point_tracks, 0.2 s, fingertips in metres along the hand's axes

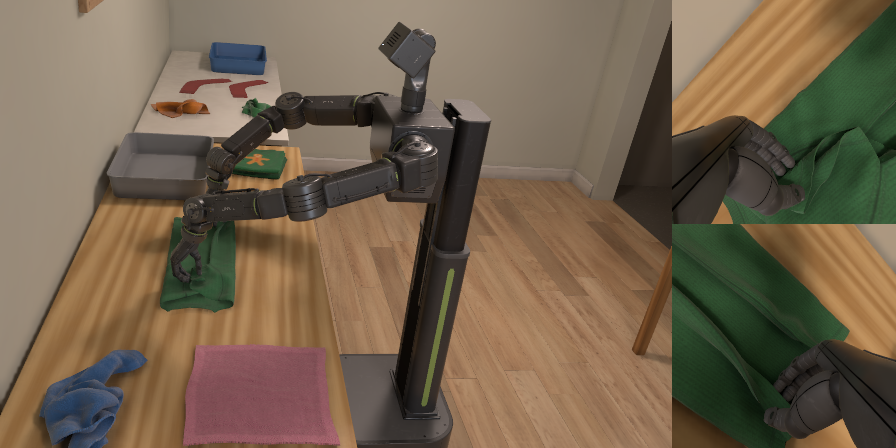R -368 -9 2002, 38 79 48, -92 39 8, 16, tips 12 25 105, 18 54 105, 3 54 105, -10 54 102, -24 55 92. L -383 132 1701, 29 83 47, 95 -31 -3, 19, tips 13 -23 105, 18 -55 106, 4 -55 105, -10 -54 102, -23 -56 92. Base. Camera 964, 10 -89 -46
0: (200.0, 189.0, 1.945)
1: (223.5, 218.0, 2.001)
2: (213.1, 222.5, 2.004)
3 thumb: (0.012, 0.025, 0.105)
4 index: (0.018, 0.054, 0.105)
5 middle: (0.003, 0.054, 0.105)
6 ring: (-0.010, 0.054, 0.102)
7 little: (-0.024, 0.055, 0.092)
10: (173.5, 235.3, 1.644)
11: (198.6, 270.1, 1.700)
12: (184.8, 274.6, 1.701)
13 thumb: (0.013, -0.023, 0.105)
14 index: (0.018, -0.055, 0.106)
15 middle: (0.004, -0.055, 0.105)
16 ring: (-0.010, -0.054, 0.102)
17 little: (-0.023, -0.056, 0.092)
base: (0.000, 0.000, 0.000)

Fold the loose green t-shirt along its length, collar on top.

0: (205.7, 187.2, 1.945)
1: (225.0, 218.5, 2.003)
2: (212.3, 222.1, 2.003)
3 thumb: (0.013, 0.023, 0.104)
4 index: (0.018, 0.055, 0.105)
5 middle: (0.003, 0.056, 0.105)
6 ring: (-0.010, 0.057, 0.102)
7 little: (-0.023, 0.058, 0.092)
10: (179.2, 233.9, 1.644)
11: (200.0, 270.5, 1.702)
12: (183.7, 273.9, 1.701)
13 thumb: (0.013, -0.021, 0.105)
14 index: (0.018, -0.057, 0.105)
15 middle: (0.004, -0.057, 0.105)
16 ring: (-0.010, -0.058, 0.102)
17 little: (-0.023, -0.059, 0.092)
